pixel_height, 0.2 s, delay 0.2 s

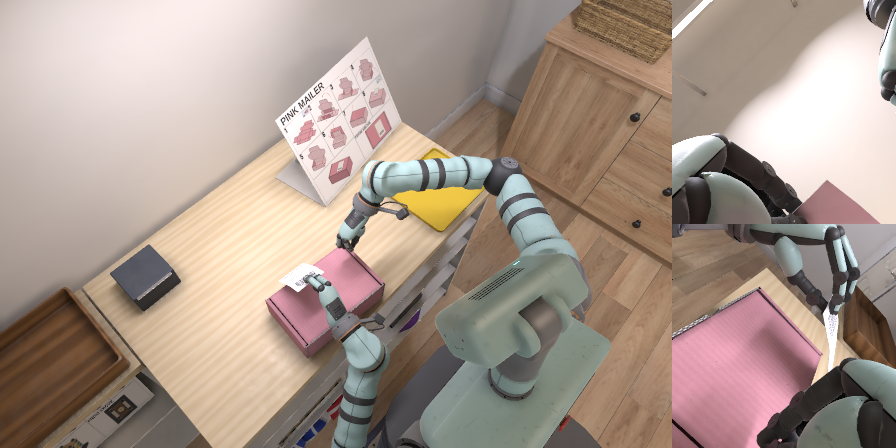R 20 993 573, 0 100 0, -79 0 -62, 0, tips 12 35 104, 18 42 105, 3 42 105. L -69 953 460, -59 42 69, 27 91 -32, 0, tips 13 -37 103, 18 -46 104, 3 -46 104. Base. Camera 1131, -1 84 54, 100 2 0

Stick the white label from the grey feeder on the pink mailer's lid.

R350245138t500503499i500498499m500500500 L331281176500500500500t501493497i499507497m500503498 B500500500
